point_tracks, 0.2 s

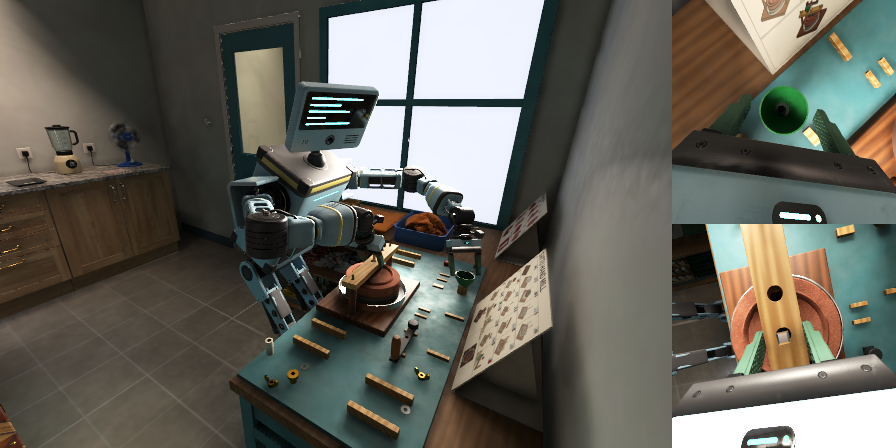R 128 130 1051, 29 70 65, 84 13 -52, 50. L 473 177 1115, 2 99 -13, -100 1 -7, 86. Base. Camera 651, 1 -94 -35
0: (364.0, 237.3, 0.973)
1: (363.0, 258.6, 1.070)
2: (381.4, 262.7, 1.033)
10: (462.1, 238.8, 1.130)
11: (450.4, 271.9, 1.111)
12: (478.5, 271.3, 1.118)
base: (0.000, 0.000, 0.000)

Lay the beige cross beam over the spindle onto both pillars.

0: (364.1, 237.5, 0.974)
1: (361.6, 258.6, 1.073)
2: (383.1, 263.4, 1.030)
10: (462.2, 238.8, 1.130)
11: (450.5, 271.9, 1.111)
12: (478.5, 271.3, 1.118)
